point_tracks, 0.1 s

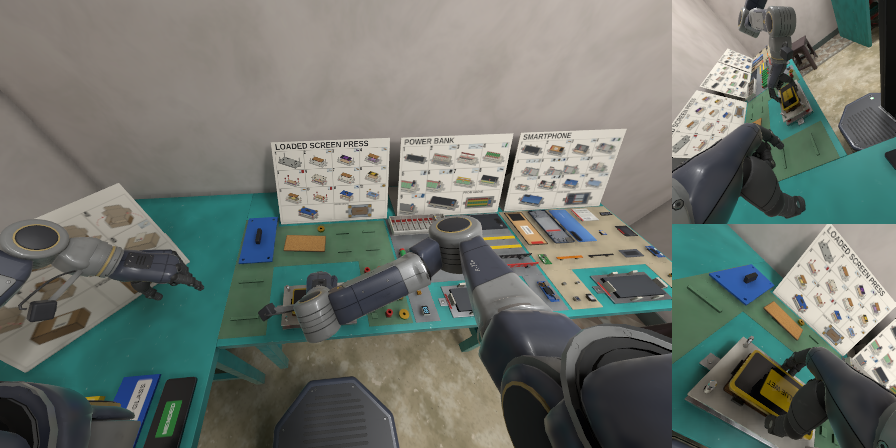R -49 209 621, 4 65 76, -8 -76 65, 65, tips 15 9 124, 23 89 126, 6 88 125, -10 42 56, -22 42 51. L -367 157 522, 0 65 76, -97 20 -16, 51, tips 15 -2 124, 15 -92 126, 6 -44 74, -10 -40 66, -21 -39 59. Base. Camera 666, 0 -65 -76
0: (312.5, 278.3, 0.530)
1: (317.9, 313.9, 0.593)
2: (317.0, 284.0, 0.649)
3: (0.015, 0.009, 0.124)
4: (0.023, 0.089, 0.126)
5: (0.006, 0.088, 0.125)
6: (-0.010, 0.042, 0.056)
7: (-0.022, 0.042, 0.051)
10: (144.1, 263.8, 0.431)
11: (161.1, 293.9, 0.516)
12: (193.9, 286.5, 0.528)
13: (0.015, -0.002, 0.124)
14: (0.015, -0.092, 0.126)
15: (0.006, -0.044, 0.074)
16: (-0.010, -0.040, 0.066)
17: (-0.021, -0.039, 0.059)
base: (0.000, 0.000, 0.000)

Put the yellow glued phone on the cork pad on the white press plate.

0: (312.9, 279.9, 0.535)
1: (317.9, 312.3, 0.603)
2: (317.2, 287.6, 0.649)
3: (0.016, 0.026, 0.123)
4: (0.023, 0.086, 0.127)
5: (0.006, 0.075, 0.123)
6: (-0.010, 0.042, 0.057)
7: (-0.021, 0.042, 0.051)
10: (144.2, 263.8, 0.431)
11: (161.1, 293.9, 0.516)
12: (194.0, 286.5, 0.528)
13: (0.015, -0.001, 0.124)
16: (-0.010, -0.040, 0.065)
17: (-0.022, -0.040, 0.059)
